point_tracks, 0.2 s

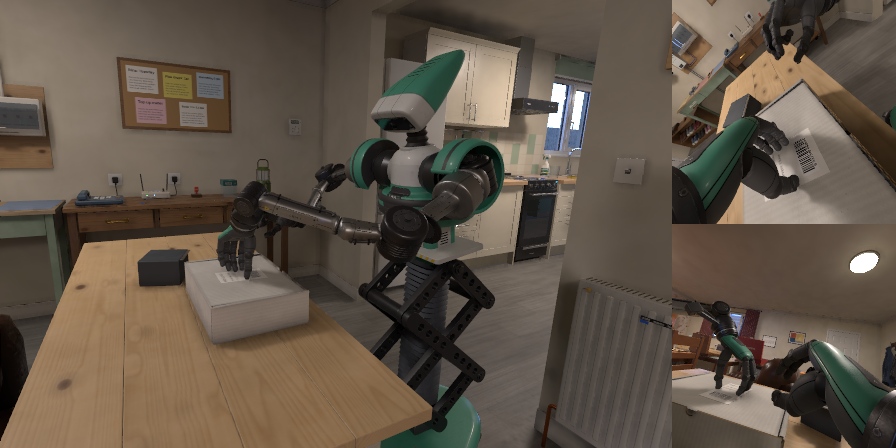R -213 15 1091, -31 62 -72, -52 -75 -42, 23, tips 15 28 125, 24 65 126, 7 66 125, -10 40 66, -21 40 60. L -232 114 929, -4 98 21, 53 20 -83, 47, tips 14 -16 125, 21 -78 126, 4 -77 125, -13 -77 122, -28 -80 109. Base. Camera 1205, 3 -98 -21
0: (279.7, 204.4, 1.177)
1: (267.0, 233.5, 1.099)
2: (258.3, 222.8, 1.082)
3: (0.015, 0.028, 0.125)
4: (0.024, 0.065, 0.126)
5: (0.007, 0.066, 0.125)
6: (-0.010, 0.040, 0.066)
7: (-0.021, 0.040, 0.060)
10: (241.7, 221.6, 0.904)
11: (246.7, 272.5, 0.902)
12: (238.2, 264.6, 0.957)
13: (0.014, -0.016, 0.125)
14: (0.021, -0.078, 0.126)
15: (0.004, -0.077, 0.125)
16: (-0.013, -0.077, 0.122)
17: (-0.028, -0.080, 0.109)
base: (0.000, 0.000, 0.000)

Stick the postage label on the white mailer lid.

0: (279.2, 204.6, 1.177)
1: (266.6, 233.8, 1.099)
2: (257.8, 223.0, 1.081)
3: (0.014, 0.028, 0.125)
5: (0.007, 0.065, 0.125)
7: (-0.021, 0.040, 0.059)
10: (241.3, 224.5, 0.903)
11: (246.1, 275.3, 0.902)
12: (238.0, 267.3, 0.956)
13: (0.009, -0.018, 0.124)
15: (0.004, -0.078, 0.125)
16: (-0.013, -0.078, 0.122)
